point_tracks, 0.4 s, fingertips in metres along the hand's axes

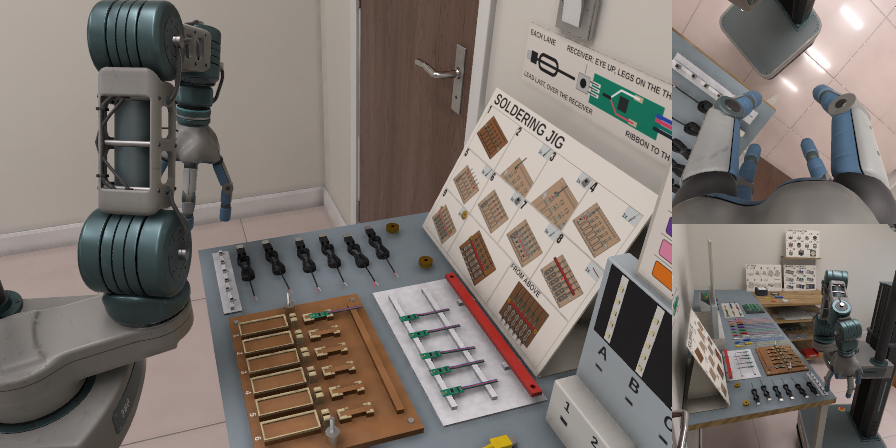R -273 -31 1130, -13 93 35, -18 -37 91, 85, tips 0 -53 165, 64 0 164, 0 50 165, -66 0 165. Base. Camera 1459, -2 -85 -53
0: (191.0, 143.6, 1.088)
1: (186.8, 216.7, 1.082)
2: (189.1, 197.1, 1.177)
3 thumb: (0.000, -0.053, 0.165)
4 index: (0.064, 0.000, 0.164)
5 middle: (0.000, 0.050, 0.165)
6 ring: (-0.066, 0.000, 0.165)
base: (0.000, 0.000, 0.000)

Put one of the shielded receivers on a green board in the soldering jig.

0: (191.0, 143.6, 1.088)
1: (185.9, 224.6, 1.048)
2: (189.8, 190.8, 1.212)
3 thumb: (0.000, -0.093, 0.158)
4 index: (0.123, 0.000, 0.138)
5 middle: (0.000, 0.093, 0.158)
6 ring: (-0.120, 0.000, 0.141)
